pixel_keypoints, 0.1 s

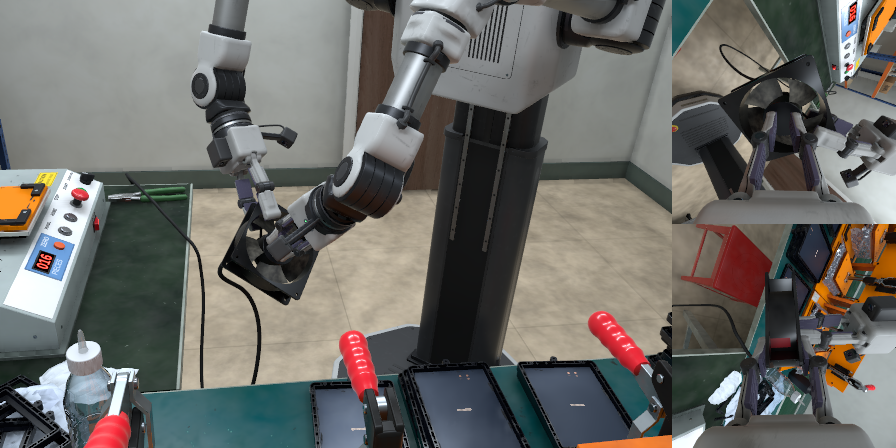R -111 -13 983, 34 92 -18, 53 -35 -77, 37. L -78 29 951, -53 35 77, -57 -82 -2, 18. Camera 681, 5 -88 -48

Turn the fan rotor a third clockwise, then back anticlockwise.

R402378500423487483429480512 L489483502441513504452543500
